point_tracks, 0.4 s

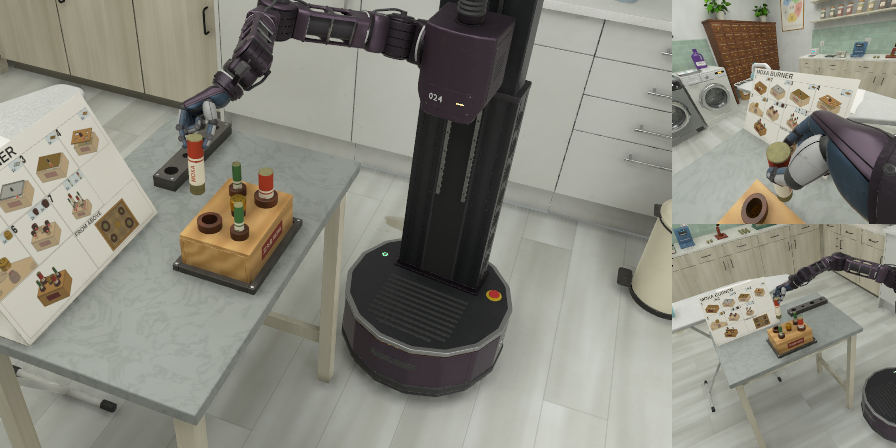R -269 -154 1370, -6 99 -10, -100 -6 0, 15, tips 13 19 104, 13 56 105, 6 37 53, -8 34 48, -18 34 44. Base. Camera 996, 5 -78 -63
0: (198.4, 80.4, 1.382)
1: (202.7, 142.4, 1.370)
2: (184.3, 141.4, 1.370)
3: (0.013, 0.019, 0.104)
4: (0.013, 0.056, 0.105)
5: (0.006, 0.037, 0.053)
6: (-0.008, 0.034, 0.048)
7: (-0.018, 0.034, 0.044)
base: (0.000, 0.000, 0.000)

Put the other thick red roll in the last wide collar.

0: (207.9, 101.6, 1.347)
1: (209.2, 165.1, 1.336)
2: (198.4, 164.6, 1.335)
3: (0.014, 0.032, 0.102)
4: (0.014, 0.044, 0.102)
5: (0.006, 0.038, 0.053)
